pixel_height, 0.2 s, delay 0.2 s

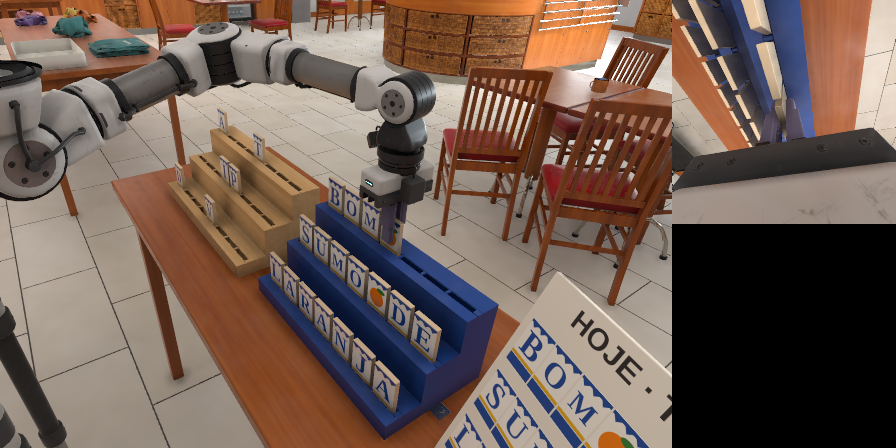R 102 407 637, 0 100 0, 82 0 57, 7. Base. Camera 592, 1 52 85, 100 -2 0

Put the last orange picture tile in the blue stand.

R391233183500500500519
